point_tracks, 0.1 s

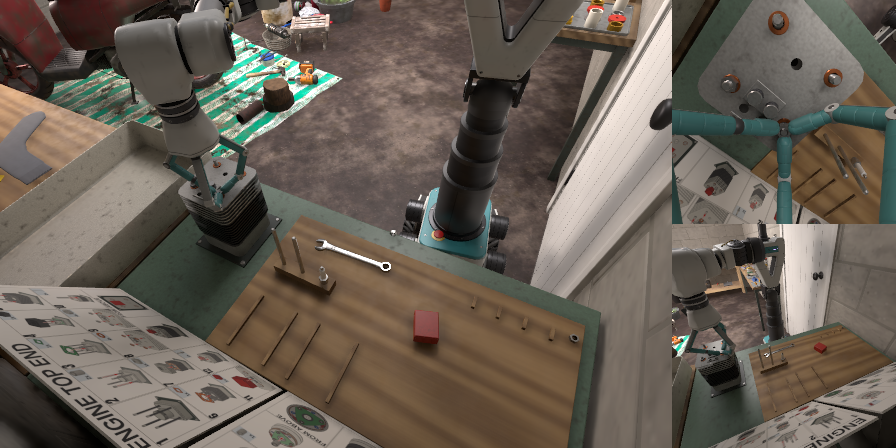R -218 -40 710, 7 62 78, 95 19 -24, 9, tips 0 -12 166, 10 6 167, -7 5 166. Base. Camera 662, -7 -62 -78
0: (199.8, 154.1, 0.617)
1: (215.5, 200.8, 0.714)
2: (228.7, 203.4, 0.707)
3: (0.000, -0.012, 0.166)
4: (0.010, 0.006, 0.167)
5: (-0.007, 0.005, 0.166)
base: (0.000, 0.000, 0.000)

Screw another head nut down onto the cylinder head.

0: (200.6, 153.6, 0.617)
1: (214.2, 201.5, 0.712)
2: (230.7, 201.9, 0.708)
3: (0.000, -0.015, 0.166)
4: (0.012, 0.006, 0.167)
5: (-0.009, 0.005, 0.166)
